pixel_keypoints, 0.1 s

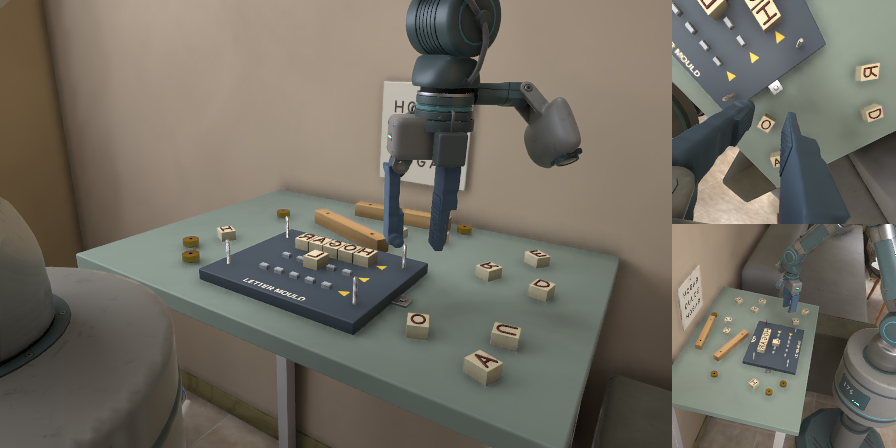R 118 17 598, -2 94 33, 100 -1 9, 37. Base. Camera 311, 2 -95 -32

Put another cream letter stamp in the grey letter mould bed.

R656408433618556452669564421 B500500500
